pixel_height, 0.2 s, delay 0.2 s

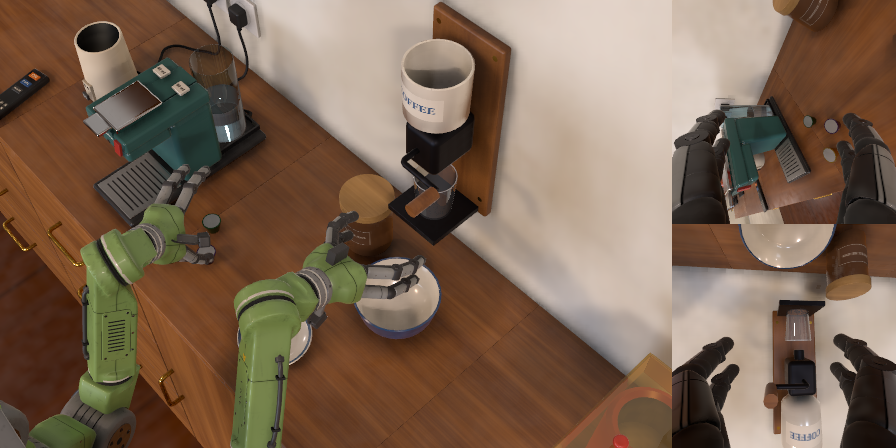R 4 1186 826, 61 41 68, -75 1 66, 112, tips 18 -64 147, 18 64 147, -18 64 147, -18 -64 147. L -300 1255 954, 31 58 76, -4 80 -59, 126, tips 18 74 147, 18 -74 147, -18 -74 147, -18 74 147. Camera 1451, -4 80 59, 100 5 0

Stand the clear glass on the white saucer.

R396236217500487500498t500501500i500499499m500500500r500501499 L195214195
